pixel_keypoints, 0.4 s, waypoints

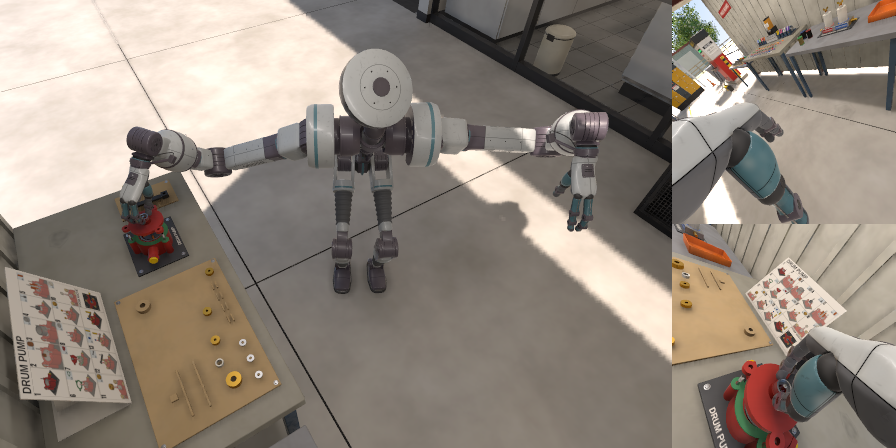R -655 -30 1462, -6 71 70, -38 63 -68, 21, tips 22 38 153, 32 79 154, 8 79 154. L 709 -47 1327, 0 66 75, -2 -75 66, 119, tips 21 14 152, 30 -130 154, 6 -130 154. Base. Camera 1230, 0 -66 -75

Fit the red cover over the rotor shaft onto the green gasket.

R300447504311484500306491507t502537485i498481493m499481490 L743433500 B500500500
